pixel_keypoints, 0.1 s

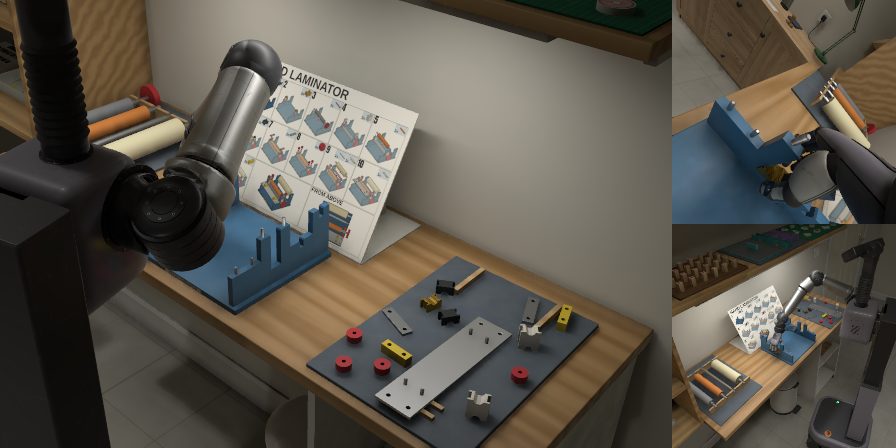R -298 -36 1632, 8 90 43, -75 -23 61, 30, tips 13 18 105, 18 61 105, 4 61 105, -11 64 102. Base. Camera 1779, 2 -84 -54

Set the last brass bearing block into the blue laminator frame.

R338385500355475501340468499t500500500i500500500m500500500r500498500 B500500500
